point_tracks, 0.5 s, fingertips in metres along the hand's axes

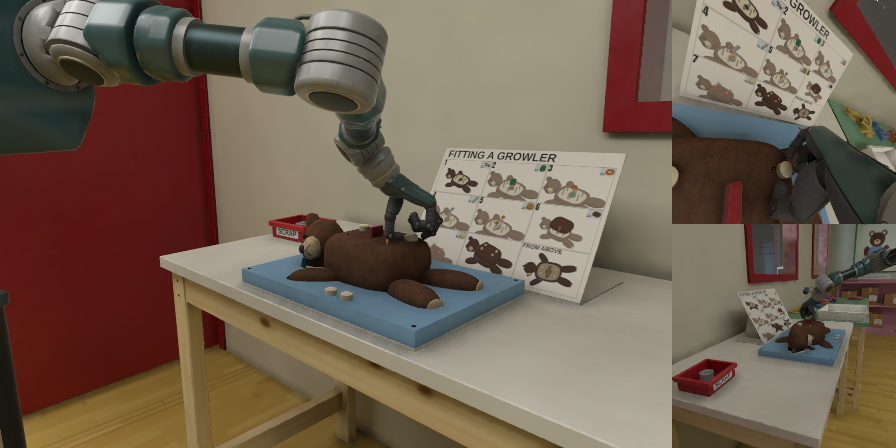R 146 34 977, 2 98 19, 99 -5 15, 20, tips 17 22 106, 17 71 108, 7 44 75, -10 41 66, -22 39 60. Base. Camera 308, -2 -98 -20
0: (411.8, 178.4, 0.954)
1: (401.3, 241.6, 0.974)
2: (421.5, 240.4, 0.980)
3 thumb: (0.017, 0.022, 0.106)
4 index: (0.017, 0.071, 0.108)
5 middle: (0.007, 0.044, 0.075)
6 ring: (-0.010, 0.041, 0.066)
7 little: (-0.022, 0.039, 0.060)
base: (0.000, 0.000, 0.000)

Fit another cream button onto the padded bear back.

0: (411.9, 178.4, 0.954)
1: (404.1, 241.4, 0.974)
2: (419.0, 240.5, 0.979)
3 thumb: (0.017, 0.028, 0.106)
4 index: (0.018, 0.061, 0.108)
6 ring: (-0.010, 0.041, 0.067)
7 little: (-0.021, 0.039, 0.060)
